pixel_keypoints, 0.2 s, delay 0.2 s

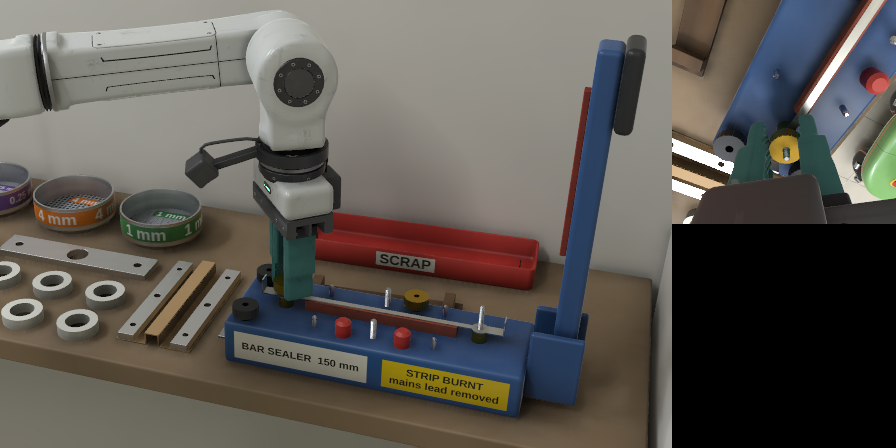R -45 55 1026, -2 88 48, 40 45 -80, 24. Camera 618, 3 -88 -48

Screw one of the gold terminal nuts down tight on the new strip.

R454426495465573492443597497
